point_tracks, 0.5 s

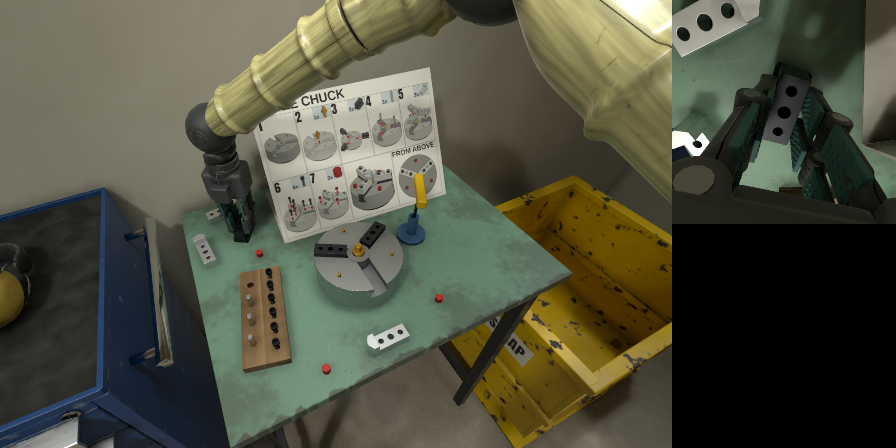R -214 -9 776, 3 70 72, 99 6 -9, 24. Camera 582, -4 -70 -71
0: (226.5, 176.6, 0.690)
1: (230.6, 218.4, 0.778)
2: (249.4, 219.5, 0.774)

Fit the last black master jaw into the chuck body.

0: (225.7, 155.7, 0.608)
1: (235.9, 205.8, 0.694)
2: (245.8, 205.6, 0.693)
